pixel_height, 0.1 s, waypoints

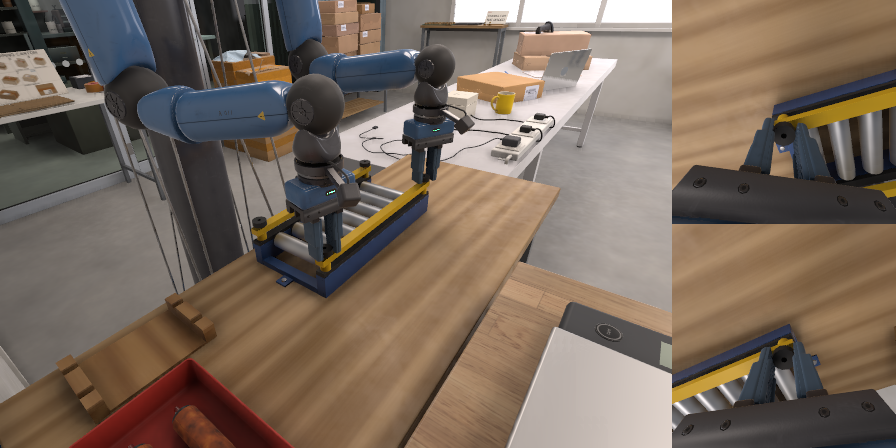R -31 340 489, 0 100 0, -80 0 -61, 25. L 181 340 754, 0 100 0, -92 0 -40, 26. Base. Camera 435, -2 52 85, 100 4 0

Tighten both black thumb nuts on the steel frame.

R324246095500609500491 L423174094499610499489 B500500500
